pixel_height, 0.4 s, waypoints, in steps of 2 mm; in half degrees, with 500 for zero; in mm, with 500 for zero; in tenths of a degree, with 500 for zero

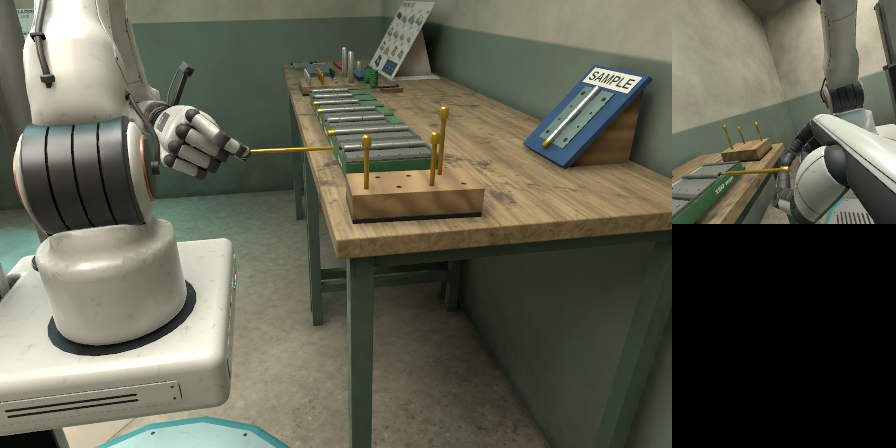R -155 255 810, 87 48 -12, 6 -34 -94, 0, tips 24 52 154, 26 80 156, 9 64 89, -14 60 80, -31 60 73. Base. Camera 1118, -1 43 90, 100 2 0

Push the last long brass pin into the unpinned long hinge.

R256157430501499498501t502511495i502489494m500500500r500500500l501500500 B500500500
